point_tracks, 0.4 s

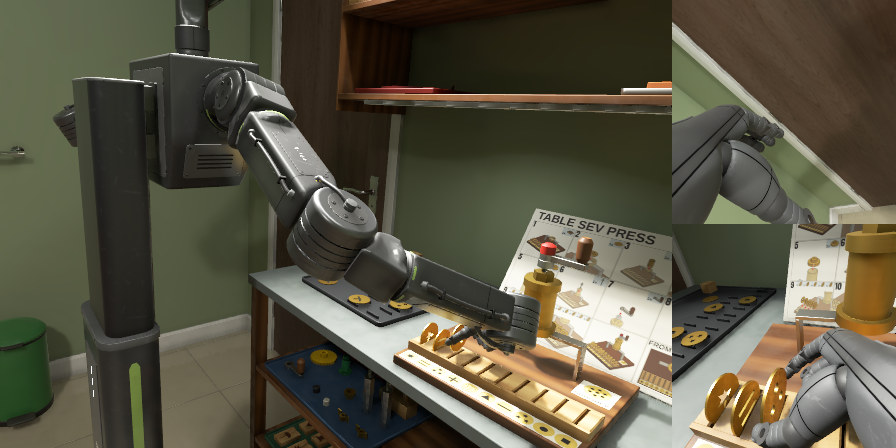R 231 208 826, -51 52 69, 76 -11 64, 33, tips 13 8 104, 12 69 105, 5 38 52, -8 36 47, -18 35 43. L -465 -342 1527, 11 85 52, -46 51 -73, 81, tips 13 10 103, 18 -89 104, 3 -90 105, -11 -90 102, -24 -88 86. Base. Camera 1304, 6 -97 -24
0: (511.1, 310.7, 0.743)
1: (451.9, 339.7, 0.809)
2: (468.5, 331.9, 0.843)
3: (0.013, 0.008, 0.104)
4: (0.012, 0.069, 0.105)
5: (0.005, 0.038, 0.052)
6: (-0.008, 0.036, 0.047)
7: (-0.018, 0.035, 0.043)
10: (188.8, 87.3, 1.465)
11: (188.2, 127.8, 1.490)
12: (208.2, 117.7, 1.564)
13: (0.013, 0.010, 0.103)
14: (0.018, -0.089, 0.104)
15: (0.003, -0.090, 0.105)
16: (-0.011, -0.090, 0.102)
17: (-0.024, -0.088, 0.086)
base: (0.000, 0.000, 0.000)

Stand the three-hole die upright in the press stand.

0: (508.5, 317.3, 0.748)
1: (452.7, 344.8, 0.818)
2: (464.5, 339.0, 0.843)
3: (0.014, 0.021, 0.103)
4: (0.013, 0.057, 0.104)
6: (-0.008, 0.037, 0.047)
10: (188.7, 87.2, 1.465)
11: (188.1, 127.8, 1.490)
12: (208.2, 117.7, 1.564)
